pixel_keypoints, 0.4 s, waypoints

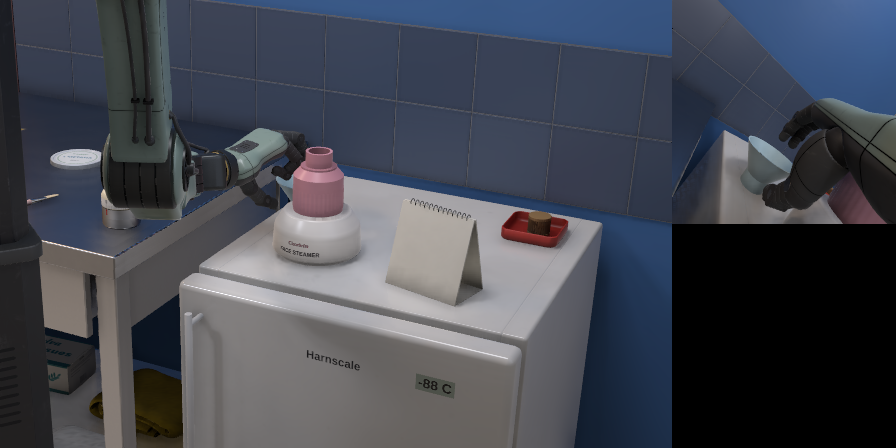R -92 -76 1919, 46 47 75, 49 -84 23, 70, tips 20 13 148, 30 102 150, 8 102 150, -13 49 80. Base. Camera 731, 3 -93 -37

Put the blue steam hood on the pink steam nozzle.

R416391507442465508459424504t500516500i500482500m500482500r500500499 B500500500
